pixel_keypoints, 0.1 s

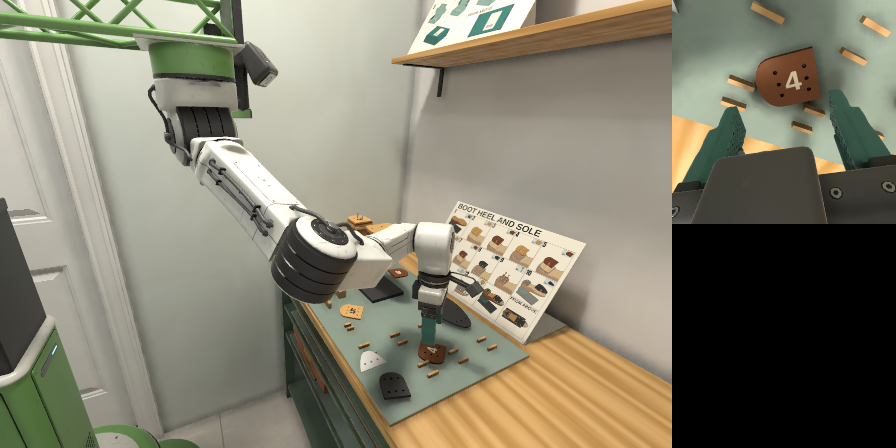R 230 248 728, 6 95 30, 47 -30 83, 75. Base. Camera 1365, 2 -94 -35

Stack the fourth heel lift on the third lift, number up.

R585586517589672504597636505 B500500500
